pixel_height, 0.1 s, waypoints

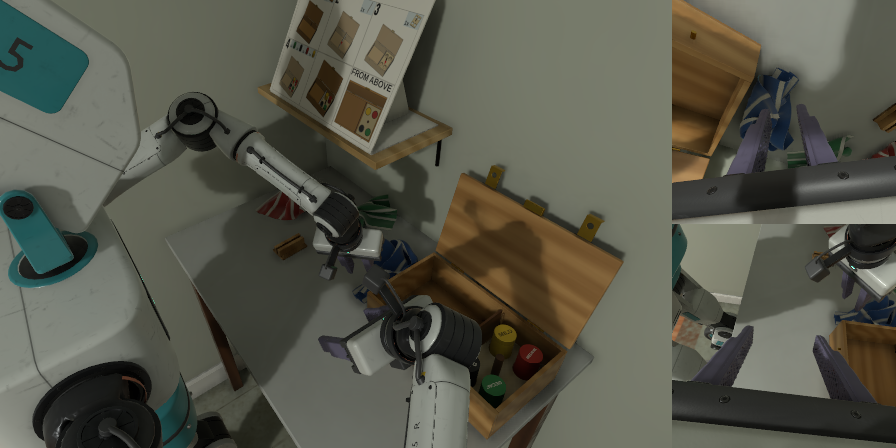R -11 594 442, -41 70 58, 82 0 58, 80. L 15 712 693, 16 91 39, -96 5 27, 34. Base. Camera 818, -4 64 77, 100 5 0

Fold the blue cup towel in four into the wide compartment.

R348328225500501500501 L372265077502514504500 B500500500
